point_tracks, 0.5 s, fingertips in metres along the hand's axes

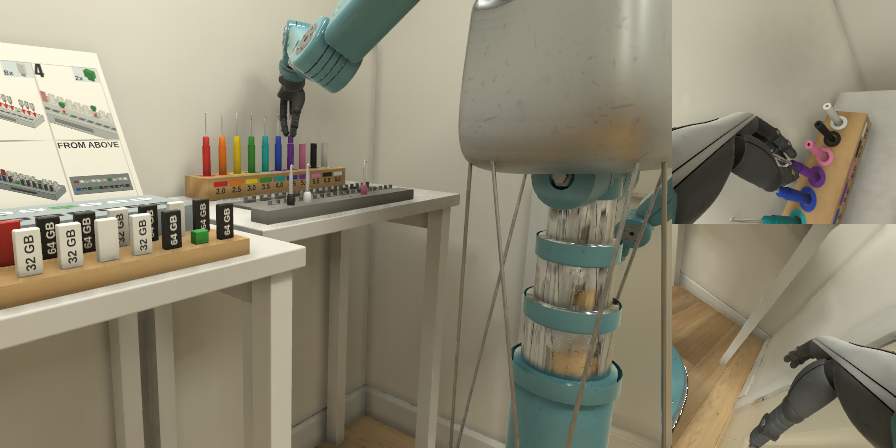R 524 182 1166, -3 98 20, -61 -17 78, 96, tips 15 -12 123, 21 106 124, 4 106 125. L -105 -220 1230, -4 97 22, 36 22 -91, 11, tips 15 -33 124, 24 -58 126, 6 -60 125. Base. Camera 962, 2 -98 -19
0: (575.9, 252.4, 1.142)
1: (595.3, 312.4, 1.121)
2: (545.7, 297.0, 1.211)
3 thumb: (0.015, -0.012, 0.123)
4 index: (0.021, 0.106, 0.124)
5 middle: (0.004, 0.106, 0.125)
10: (291.3, 76.9, 1.203)
11: (292.2, 130.1, 1.216)
12: (288.6, 129.4, 1.244)
13 thumb: (0.015, -0.033, 0.124)
14 index: (0.024, -0.058, 0.126)
15 middle: (0.006, -0.060, 0.125)
base: (0.000, 0.000, 0.000)

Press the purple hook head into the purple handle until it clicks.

10: (291.3, 76.9, 1.203)
11: (291.8, 129.9, 1.219)
12: (288.9, 129.4, 1.241)
13 thumb: (0.015, -0.037, 0.124)
14 index: (0.023, -0.055, 0.125)
15 middle: (0.006, -0.056, 0.125)
